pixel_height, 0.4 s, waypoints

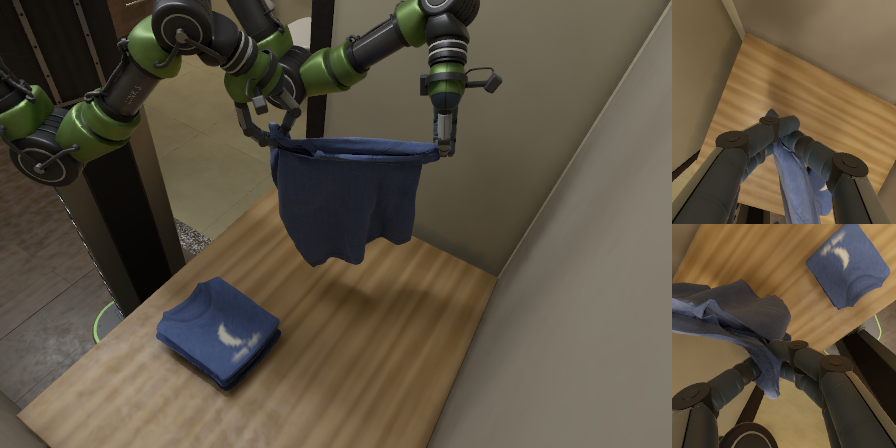R -75 449 609, 17 99 4, -93 17 -32, 1, tips 0 -22 143, 12 -6 143, -12 -2 145. L 235 451 622, 21 97 -14, -23 -9 -97, 0, tips 0 4 144, 12 5 144, -12 -6 147. Base. Camera 903, 7 73 68, 100 -9 0

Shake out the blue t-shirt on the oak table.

R261123483501497496499t500529486i500482488m500478486 L452129483498498495500t500469478i500520486m500531482
